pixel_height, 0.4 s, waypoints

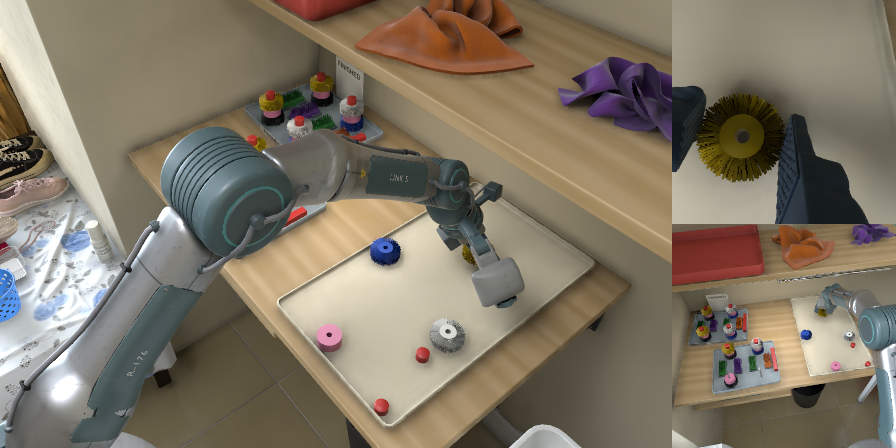R 267 773 690, 49 86 15, 30 0 -95, 54. Base. Camera 816, -1 70 71, 100 1 0

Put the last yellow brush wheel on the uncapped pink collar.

R448224103500501500491 B500500500
